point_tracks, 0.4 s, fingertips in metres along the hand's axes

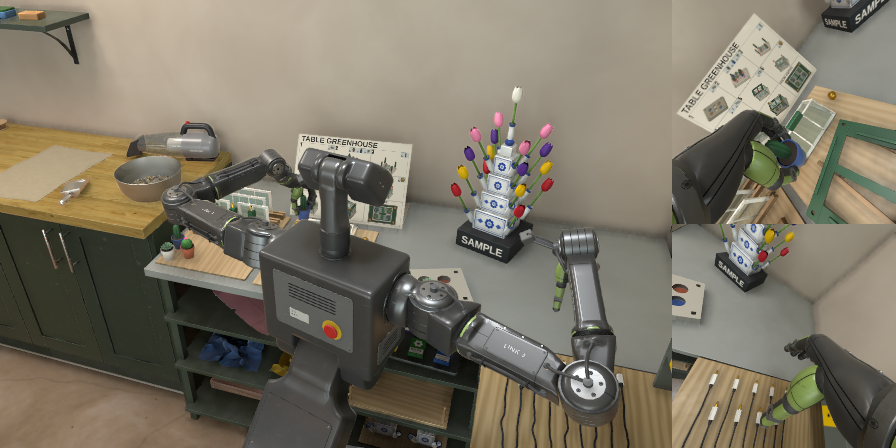R 520 156 1271, 1 85 53, 54 -45 71, 96, tips 15 -12 123, 21 106 124, 4 106 125, -13 107 122, -28 104 102. L -105 -52 1792, 1 84 54, -67 40 -63, 38, tips 15 -19 124, 24 -72 126, 6 -71 125, -10 -43 56, -22 -42 51. Base. Camera 1065, -1 -85 -53
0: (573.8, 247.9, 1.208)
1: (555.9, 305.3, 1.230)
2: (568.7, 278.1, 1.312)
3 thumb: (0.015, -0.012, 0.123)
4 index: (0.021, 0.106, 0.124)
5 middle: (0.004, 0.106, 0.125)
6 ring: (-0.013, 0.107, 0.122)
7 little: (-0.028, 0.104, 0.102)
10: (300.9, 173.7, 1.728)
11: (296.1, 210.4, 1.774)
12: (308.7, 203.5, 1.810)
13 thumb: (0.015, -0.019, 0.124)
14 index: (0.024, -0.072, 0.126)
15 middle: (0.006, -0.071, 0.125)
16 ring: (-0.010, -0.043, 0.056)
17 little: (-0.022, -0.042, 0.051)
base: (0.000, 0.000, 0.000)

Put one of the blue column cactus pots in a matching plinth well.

0: (574.0, 248.0, 1.208)
1: (556.0, 305.4, 1.230)
2: (568.9, 278.2, 1.313)
10: (333.0, 176.3, 1.721)
11: (329.0, 212.1, 1.773)
12: (337.9, 206.9, 1.800)
13 thumb: (0.016, -0.034, 0.122)
14 index: (0.023, -0.064, 0.124)
15 middle: (0.006, -0.063, 0.123)
16 ring: (-0.010, -0.042, 0.056)
17 little: (-0.021, -0.042, 0.051)
